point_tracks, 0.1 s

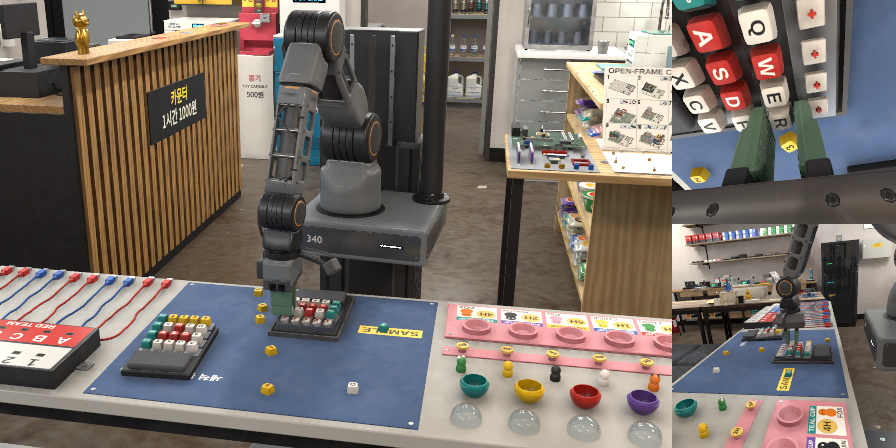R -99 156 1474, 0 95 31, -18 30 -93, 20. Base. Camera 651, 0 -95 -31
0: (281.8, 245.3, 1.437)
1: (285.4, 300.4, 1.493)
2: (280.2, 308.8, 1.455)
base: (0.000, 0.000, 0.000)

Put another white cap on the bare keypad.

0: (281.7, 244.9, 1.437)
1: (286.2, 298.7, 1.499)
2: (279.4, 309.8, 1.450)
